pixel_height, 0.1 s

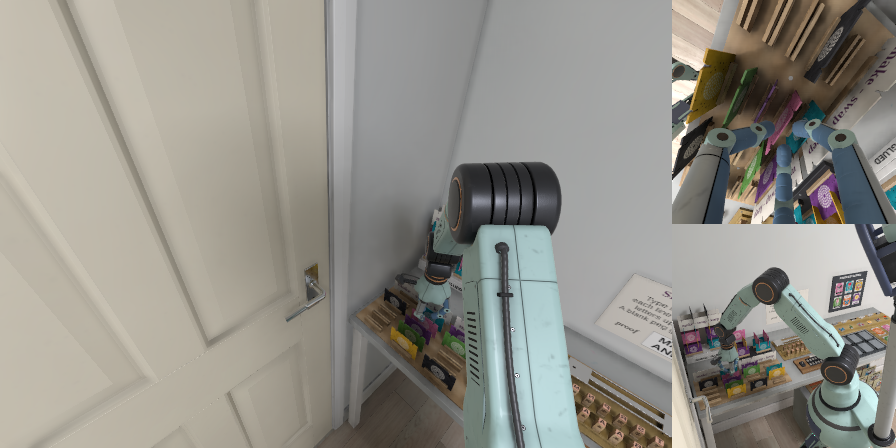R 268 666 539, 3 100 3, 75 -4 66, 25, tips 0 -21 146, 17 10 147, -18 10 147. Base. Camera 744, 0 55 84, 100 0 0

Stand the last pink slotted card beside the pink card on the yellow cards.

R425315065500500500492t500504500i495497500m504497500
